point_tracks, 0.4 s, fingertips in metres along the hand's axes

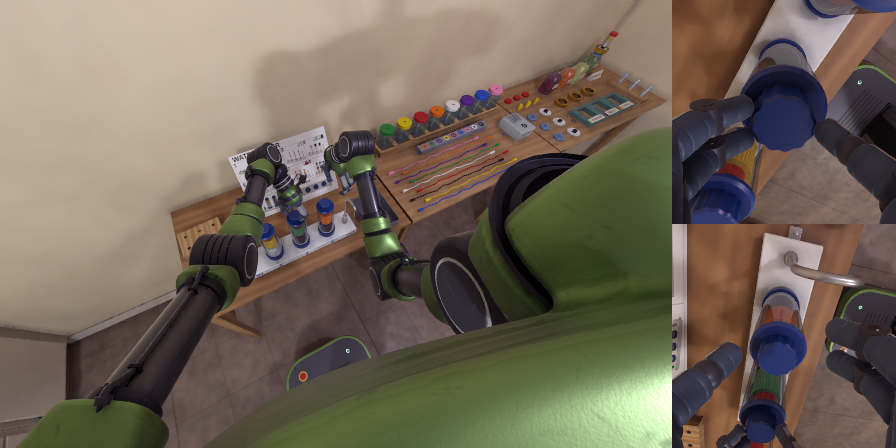R 2 -138 880, 0 50 87, 70 62 -35, 54, tips 0 -36 146, 12 35 146, -12 35 147. L -146 -36 897, 0 50 86, 80 51 -30, 39, tips 0 29 145, 12 -28 147, -12 -27 146. Base. Camera 1009, 0 -50 -87
0: (335.9, 158.3, 0.776)
1: (328.3, 177.2, 0.893)
2: (343.3, 189.4, 0.867)
3 thumb: (0.000, -0.036, 0.146)
4 index: (0.012, 0.035, 0.146)
5 middle: (-0.012, 0.035, 0.147)
10: (288.1, 192.1, 0.793)
11: (300.0, 217.0, 0.888)
12: (287.3, 208.7, 0.905)
13 thumb: (0.000, 0.029, 0.145)
14 index: (0.012, -0.028, 0.147)
15 middle: (-0.012, -0.027, 0.146)
base: (0.000, 0.000, 0.000)

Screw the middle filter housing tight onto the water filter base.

0: (336.0, 158.4, 0.775)
1: (328.4, 177.3, 0.892)
2: (343.4, 189.5, 0.866)
10: (286.9, 191.1, 0.755)
11: (301.9, 216.3, 0.852)
12: (283.0, 209.1, 0.866)
13 thumb: (0.000, 0.035, 0.145)
14 index: (0.012, -0.035, 0.147)
15 middle: (-0.012, -0.034, 0.146)
